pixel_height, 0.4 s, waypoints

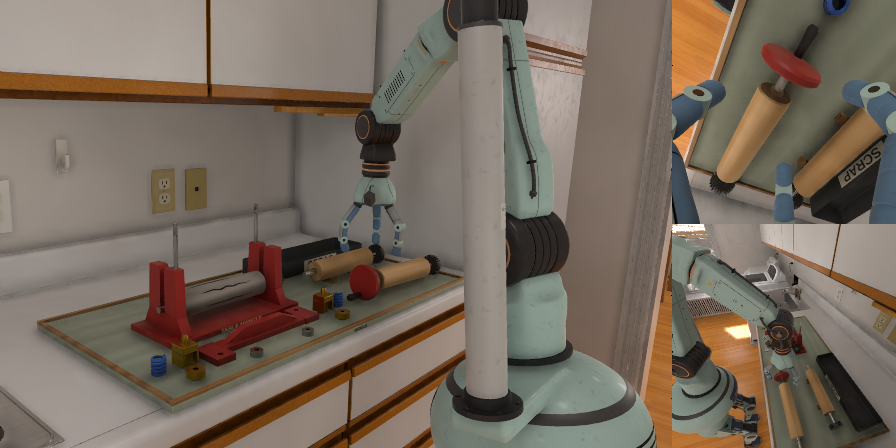R 90 299 1218, 0 100 0, -76 0 65, 106, tips 0 -62 146, 53 31 147, -52 30 147. Base. Camera 426, 1 21 98, 100 -4 0

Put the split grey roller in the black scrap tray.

R341239164499500500497t500501501i499500500m500499500 B500500500
